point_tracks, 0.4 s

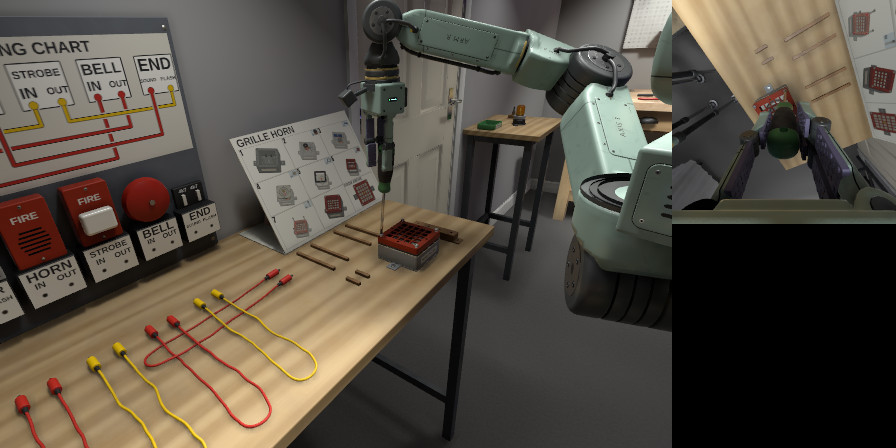R 93 -132 752, 5 90 43, -36 -39 85, 31. Base. Camera 449, -6 -90 -44
0: (380.9, 96.4, 0.700)
1: (386.8, 161.3, 0.730)
2: (375.2, 155.3, 0.773)
base: (0.000, 0.000, 0.000)

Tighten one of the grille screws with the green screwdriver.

0: (379.0, 98.1, 0.702)
1: (374.5, 162.4, 0.739)
2: (384.2, 157.0, 0.769)
